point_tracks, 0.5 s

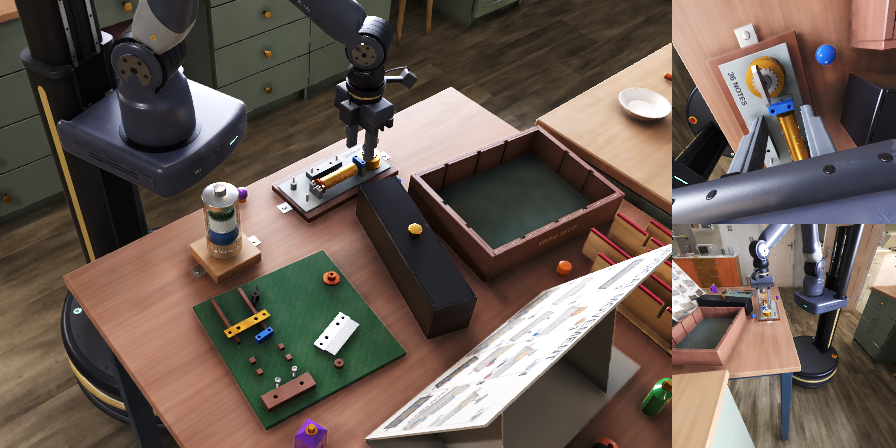R 46 -145 1293, -5 69 72, 63 58 -51, 38. Base. Camera 1745, 5 -70 -72
0: (364.0, 94.0, 1.206)
1: (349.3, 138.6, 1.307)
2: (369.2, 154.6, 1.278)
base: (0.000, 0.000, 0.000)

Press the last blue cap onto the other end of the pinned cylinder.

0: (343.0, 91.5, 1.139)
1: (341.4, 144.5, 1.235)
2: (355.9, 159.6, 1.193)
